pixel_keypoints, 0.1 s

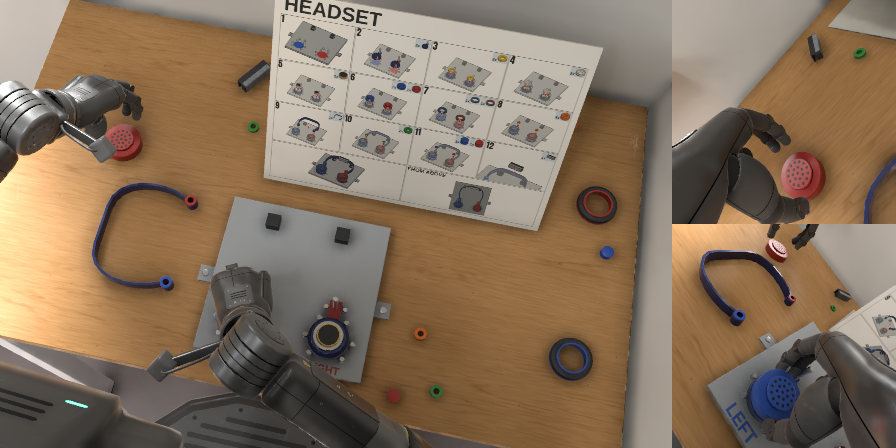R -137 125 1065, -2 36 93, -25 -90 35, 50, tips 13 13 124, 24 78 125, 6 78 125, -10 43 56, -22 42 51. L -329 -140 1158, -1 36 93, -46 83 -33, 61, tips 15 -9 125, 24 -85 126, 6 -84 126, -10 -40 66, -21 -39 60. Base. Camera 1083, 1 -36 -93

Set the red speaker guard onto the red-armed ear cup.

R390596500404667501395600499t500499500i500500500m500501501r500499500l500500500 L260298500266394500297327501t500500500i500500500m500500500r500500500l500500500 B500500500
